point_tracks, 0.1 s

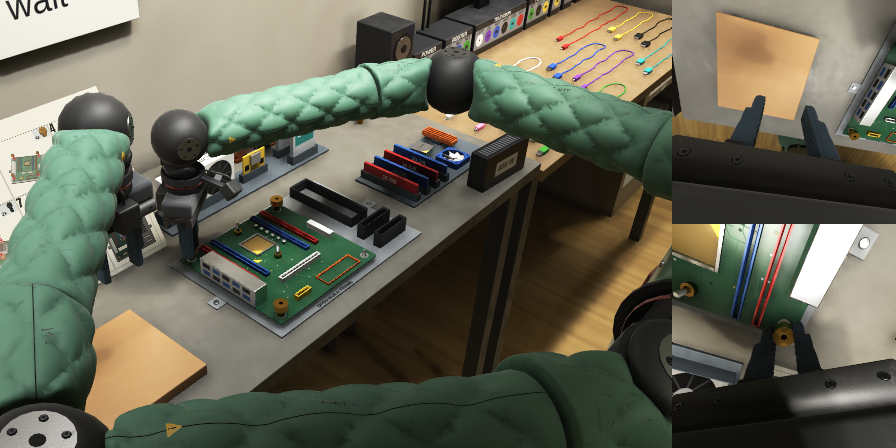R -249 37 1297, -3 82 57, -9 57 -82, 21. L -295 56 1037, -3 82 57, 65 -42 64, 42. Camera 823, 3 -82 -57
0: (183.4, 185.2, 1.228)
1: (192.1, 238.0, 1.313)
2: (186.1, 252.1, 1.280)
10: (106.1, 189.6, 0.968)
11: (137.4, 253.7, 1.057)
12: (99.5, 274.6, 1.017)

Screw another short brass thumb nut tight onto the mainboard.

0: (183.5, 185.4, 1.227)
1: (192.7, 242.1, 1.303)
2: (185.9, 248.3, 1.288)
